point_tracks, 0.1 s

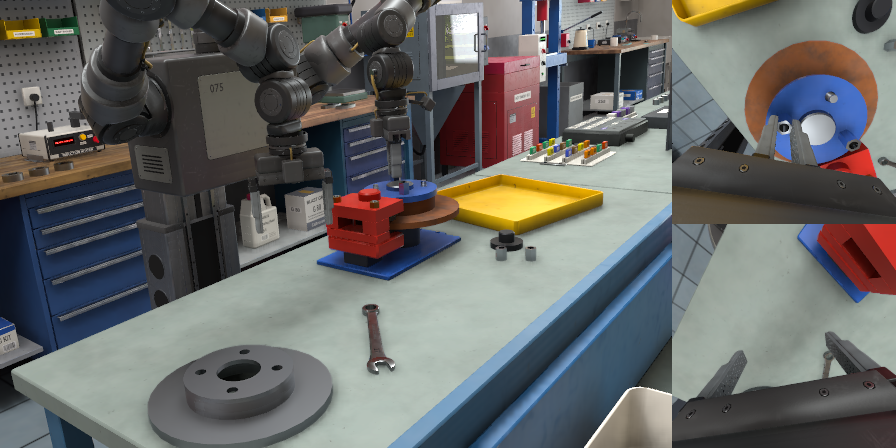R -72 -5 1153, 7 96 28, 97 -13 20, 110. L 125 -113 1418, 7 96 28, 15 27 -95, 18. Base. Camera 459, -7 -96 -29
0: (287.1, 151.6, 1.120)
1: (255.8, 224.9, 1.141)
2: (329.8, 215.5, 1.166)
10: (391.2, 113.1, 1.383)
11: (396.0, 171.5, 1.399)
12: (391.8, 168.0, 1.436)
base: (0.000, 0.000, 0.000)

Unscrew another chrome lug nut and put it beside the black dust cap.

0: (287.3, 151.8, 1.119)
1: (255.9, 225.1, 1.140)
2: (329.9, 215.6, 1.166)
10: (391.5, 112.7, 1.382)
11: (399.0, 170.3, 1.405)
12: (389.6, 168.5, 1.428)
